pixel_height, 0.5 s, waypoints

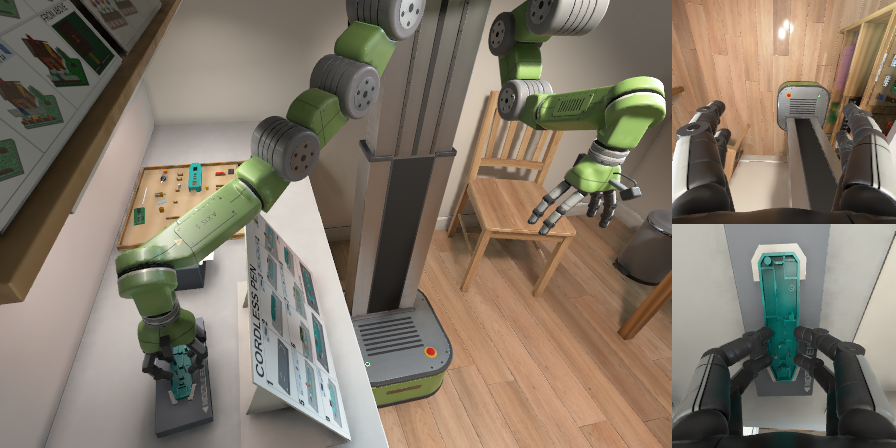R -267 688 399, 0 100 0, 95 0 32, 23, tips 19 -20 146, 18 19 146, -18 19 146, -18 -22 146. L 521 475 627, 0 100 0, -97 0 -23, 126, tips 18 74 147, 18 -74 147, -18 -74 147, -18 74 147. Base. Camera 734, 3 63 78, 100 -5 0

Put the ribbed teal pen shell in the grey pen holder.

R181365039500500500485t500505498i500492497m500492497r500509497 L568220259 B500500500
